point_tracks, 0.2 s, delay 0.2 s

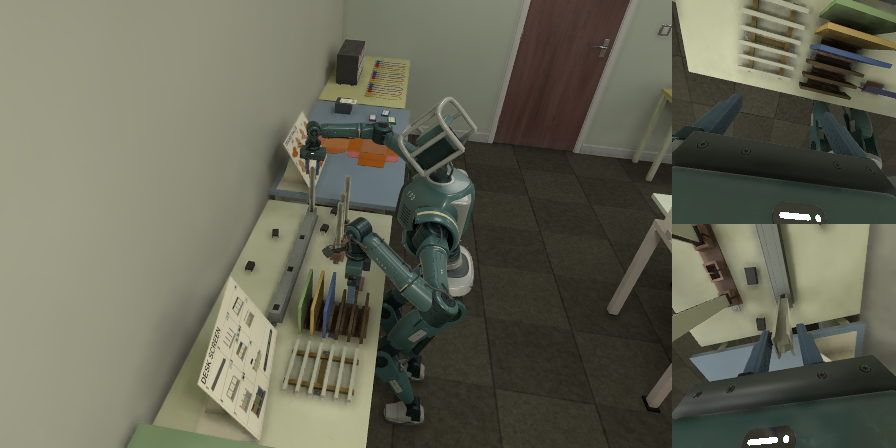R -108 -239 2175, -5 81 58, -99 -13 11, 35. L 52 187 1443, -5 81 58, 16 -57 81, 110. Base. Camera 1342, 5 -81 -58
0: (312.0, 147.1, 2.105)
1: (317.4, 171.5, 2.172)
2: (305.7, 170.1, 2.178)
10: (355.2, 254.1, 1.373)
11: (354.9, 270.7, 1.495)
12: (349.4, 299.5, 1.390)
base: (0.000, 0.000, 0.000)

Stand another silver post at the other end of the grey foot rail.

0: (312.2, 144.8, 2.099)
1: (317.6, 169.3, 2.166)
2: (305.8, 167.9, 2.172)
